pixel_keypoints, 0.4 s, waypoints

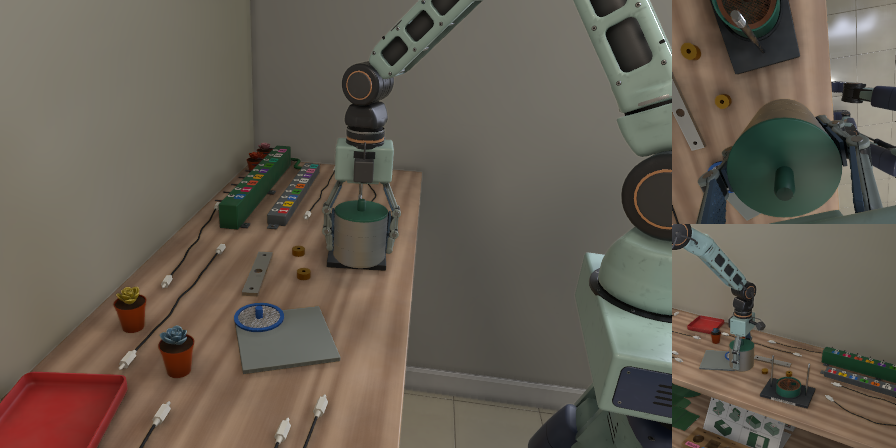R 43 31 996, -3 92 40, 100 5 -4, 91. Base. Camera 1391, 3 -91 -40

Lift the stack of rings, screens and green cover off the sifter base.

R524493508493581508548585508 B500500500
